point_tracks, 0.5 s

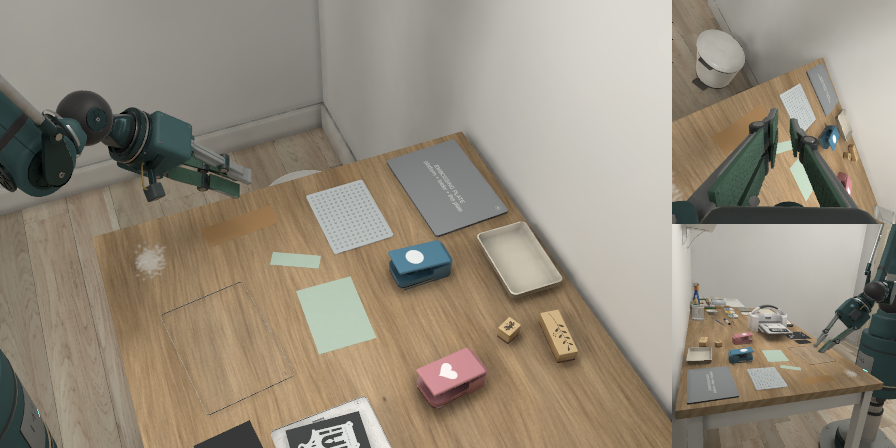R -180 -84 1486, 67 25 70, 74 -27 -61, 20. Camera 1952, -3 -66 -75
0: (179.5, 154.6, 1.402)
1: (226.1, 179.1, 1.498)
2: (241.1, 172.1, 1.474)

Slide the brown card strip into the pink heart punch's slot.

0: (176.6, 153.7, 1.420)
1: (223.4, 184.5, 1.509)
2: (237.0, 169.5, 1.495)
